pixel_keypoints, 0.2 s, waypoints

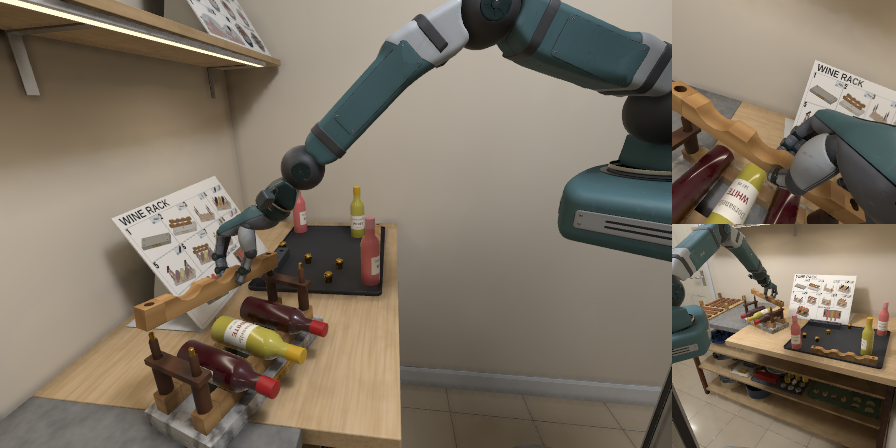R -189 95 613, -12 99 2, -90 -12 42, 18, tips 14 31 124, 20 63 125, 4 64 124. Base. Camera 462, -4 -94 -34

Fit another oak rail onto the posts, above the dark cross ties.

R404481502401580506392576496t503530487i500481492m501490496 B499500500
